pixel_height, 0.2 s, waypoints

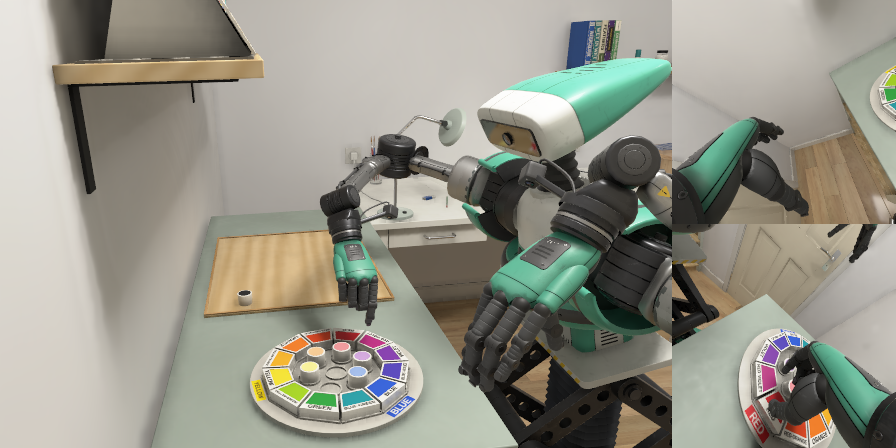R 43 485 919, 0 100 -1, 26 -1 -97, 27, tips 15 17 124, 15 76 126, 6 43 74, -10 41 65, -21 39 59. L 184 315 496, 0 100 0, 91 0 42, 96, tips 15 12 123, 21 -106 124, 4 -106 125, -13 -107 122, -28 -104 102. Base. Camera 570, -1 32 95, 100 2 0

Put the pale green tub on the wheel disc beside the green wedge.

R364296086501506500499t500500500i500500500m500500500r500499501l500500500 L514352255500500500500 B500500500
